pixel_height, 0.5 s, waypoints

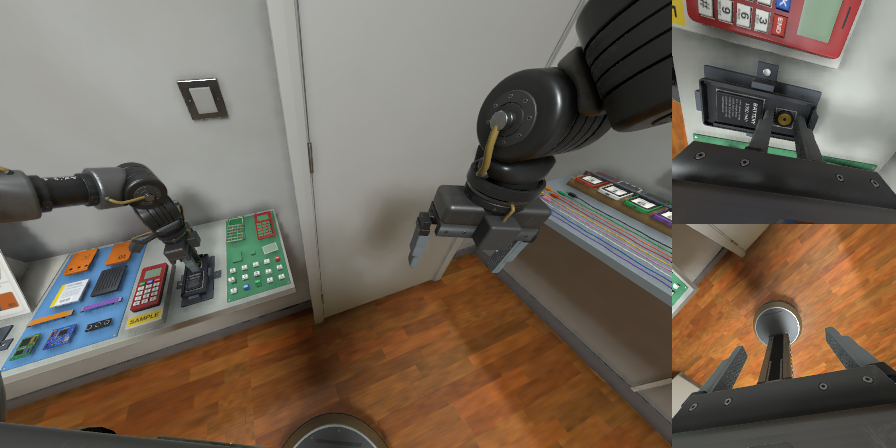R 180 275 208, 0 100 0, 100 0 -7, 110. L -429 558 414, 0 100 0, -34 0 94, 29. Camera 595, 0 69 73, 100 0 0

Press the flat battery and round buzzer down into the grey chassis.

R454260320500500500500 L193264046
